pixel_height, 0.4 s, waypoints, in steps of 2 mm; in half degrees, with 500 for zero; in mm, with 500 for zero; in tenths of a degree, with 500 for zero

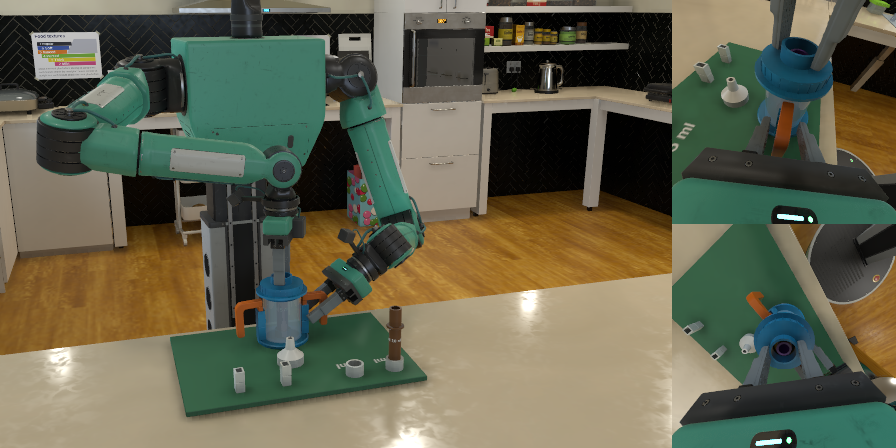R -104 489 1340, -1 100 -1, 12 1 99, 40. L -54 575 1363, -77 53 -35, -41 0 91, 40. Base. Camera 1515, 0 28 96, 100 0 0

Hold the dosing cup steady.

R281274513500500501495 L308310470500500500460 B500500500
